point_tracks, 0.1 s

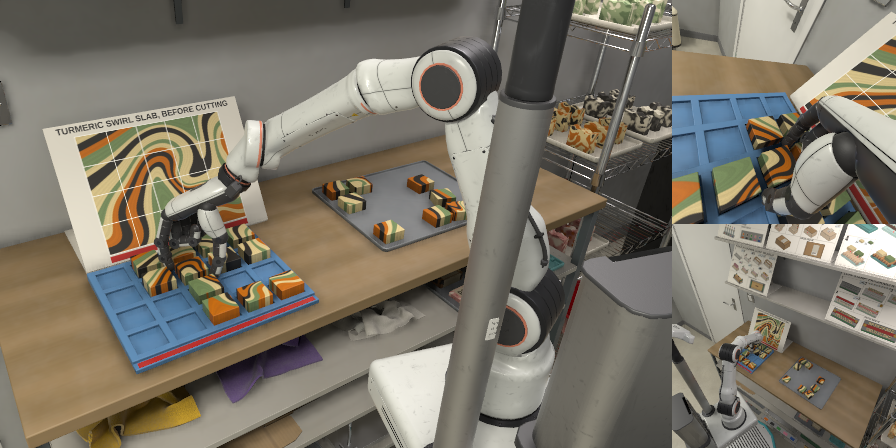R -290 83 1164, -7 93 36, -98 -13 14, 49, tips 20 18 177, 22 113 178, 9 63 94, -15 59 84, -31 58 76. Base. Camera 724, 4 -85 -52
0: (189.5, 208.1, 1.120)
1: (207.0, 266.6, 1.159)
2: (174.8, 261.9, 1.169)
3: (0.020, 0.018, 0.177)
4: (0.022, 0.113, 0.178)
5: (0.009, 0.063, 0.094)
6: (-0.015, 0.059, 0.084)
7: (-0.031, 0.058, 0.076)
base: (0.000, 0.000, 0.000)

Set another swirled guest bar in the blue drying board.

0: (188.9, 204.3, 1.117)
1: (207.1, 263.1, 1.156)
2: (173.8, 258.3, 1.166)
3: (0.020, 0.017, 0.177)
4: (0.022, 0.116, 0.178)
6: (-0.015, 0.059, 0.083)
7: (-0.030, 0.058, 0.076)
